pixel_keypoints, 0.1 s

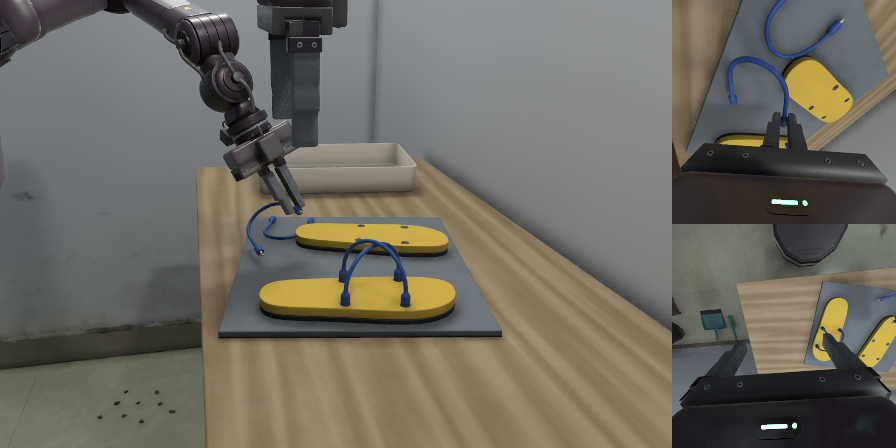R -38 -94 526, -1 93 35, -22 -35 91, 110. L -69 -32 947, 48 86 18, 77 -51 39, 10. Base. Camera 1221, 1 -94 -35

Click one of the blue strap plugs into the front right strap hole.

R454131500469363500446322500 L426366496471458494460468501 B500500500
